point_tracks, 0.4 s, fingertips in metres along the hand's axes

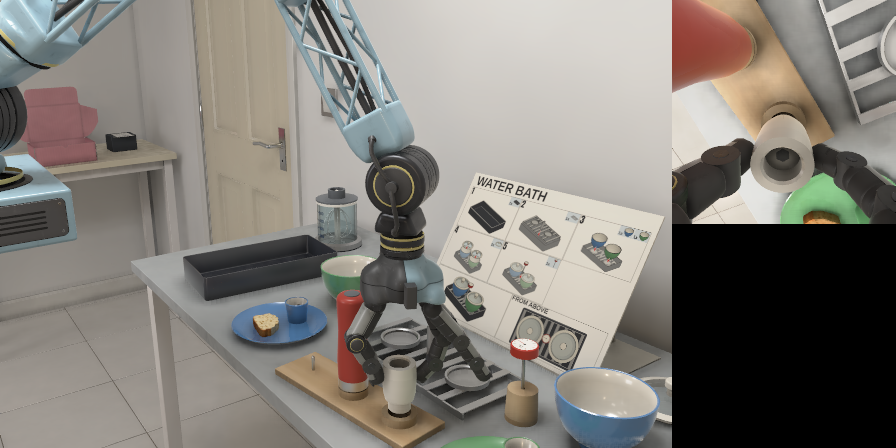R 92 207 959, 2 96 29, 99 -5 10, 42, tips 0 -35 176, 30 113 167, 0 31 178, -30 112 167. Camera 571, -2 -96 -29
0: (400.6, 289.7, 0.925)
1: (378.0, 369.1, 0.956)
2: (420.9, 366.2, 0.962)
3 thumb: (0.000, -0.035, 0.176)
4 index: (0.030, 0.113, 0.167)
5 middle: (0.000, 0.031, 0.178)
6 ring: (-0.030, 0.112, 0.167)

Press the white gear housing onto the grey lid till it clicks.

0: (399.3, 218.8, 0.906)
1: (382.0, 302.2, 0.937)
2: (414.9, 299.6, 0.943)
3 thumb: (0.000, -0.016, 0.170)
4 index: (0.030, 0.103, 0.172)
5 middle: (0.000, 0.001, 0.167)
6 ring: (-0.030, 0.101, 0.174)
